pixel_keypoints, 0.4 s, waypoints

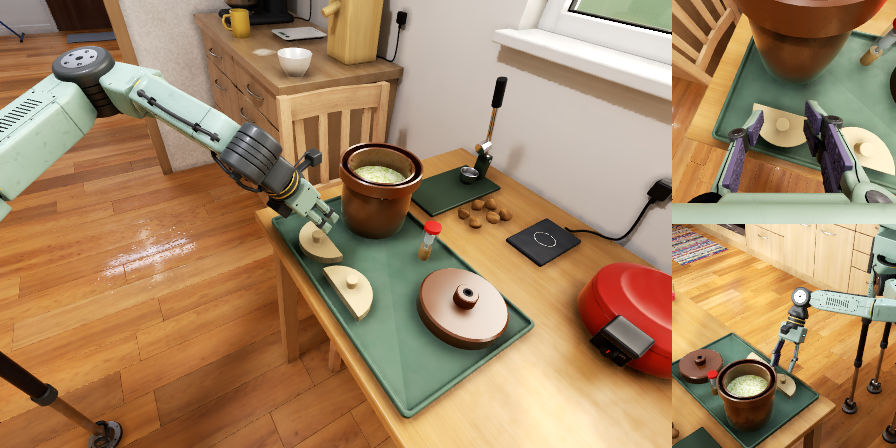R -39 -20 703, 34 33 88, 73 49 -47, 52. Camera 569, 6 -74 -67

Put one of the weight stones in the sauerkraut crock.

R457476556472496543491517553
